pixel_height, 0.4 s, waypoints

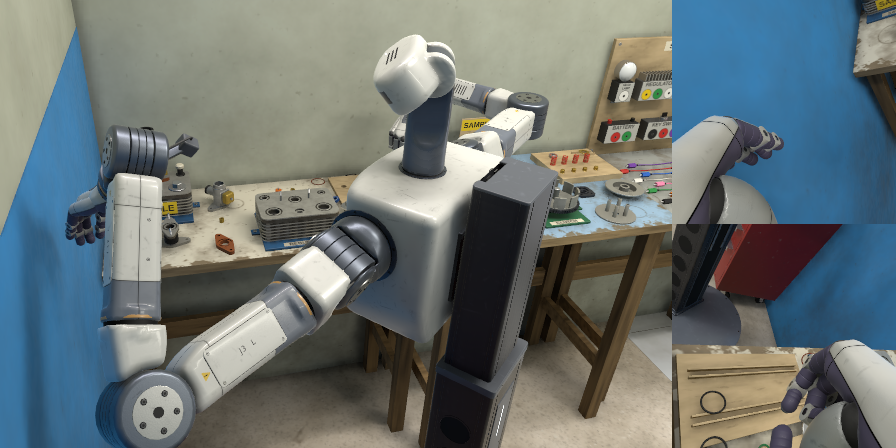R 223 726 1541, 0 100 0, -41 -1 -91, 4, tips 17 31 105, 19 58 106, 6 43 73, -10 40 65, -21 39 59. L -321 540 806, 0 100 0, 79 0 -61, 96, tips 15 12 123, 21 -106 124, 4 -106 125, -13 -107 122, -28 -104 102. Base. Camera 879, 2 52 86, 100 -3 0

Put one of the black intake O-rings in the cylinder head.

R406180087500478500501t500501502i499504503m500500500r500500501l500500501 L118245339 B500500500
